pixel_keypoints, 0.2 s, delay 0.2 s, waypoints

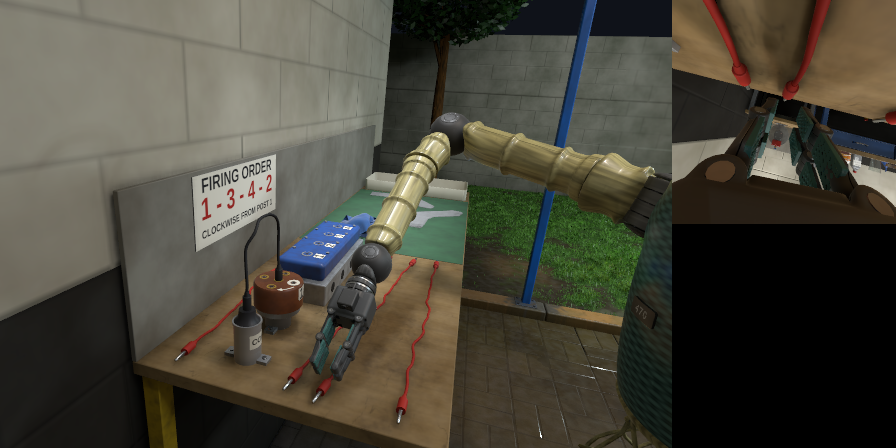R -13 248 740, -38 71 -59, 91 17 -38, 28. Camera 520, 5 -95 -31

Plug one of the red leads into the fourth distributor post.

R514637510480715510501726514
